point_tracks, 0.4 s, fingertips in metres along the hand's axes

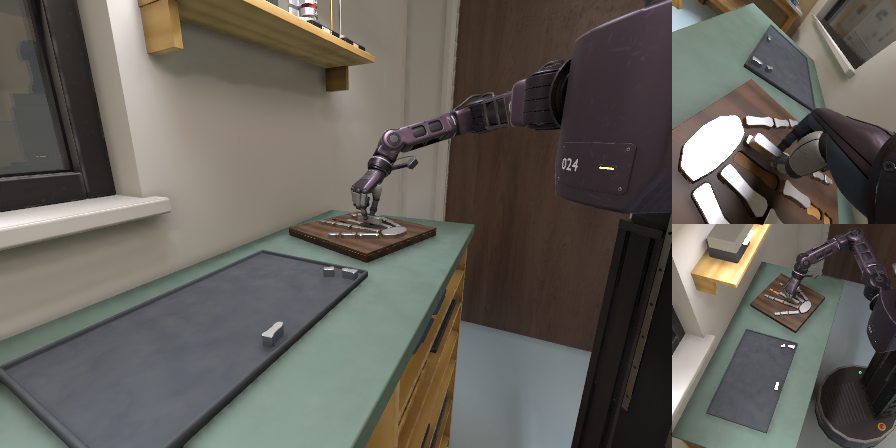R 84 -23 824, 1 97 26, -75 18 -63, 2, tips 13 29 105, 13 49 105, 5 37 58, -8 34 52, -18 33 47. Base. Camera 260, -2 -96 -26
0: (368.1, 167.2, 0.792)
1: (370.4, 213.5, 0.831)
2: (364.6, 214.9, 0.817)
3 thumb: (0.013, 0.029, 0.105)
4 index: (0.013, 0.049, 0.105)
5 middle: (0.005, 0.037, 0.058)
6 ring: (-0.008, 0.034, 0.052)
7 little: (-0.018, 0.033, 0.047)
base: (0.000, 0.000, 0.000)

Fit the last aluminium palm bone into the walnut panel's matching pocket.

0: (372.2, 170.4, 0.803)
1: (374.2, 215.9, 0.841)
2: (369.1, 217.3, 0.828)
3 thumb: (0.013, 0.033, 0.104)
4 index: (0.014, 0.044, 0.104)
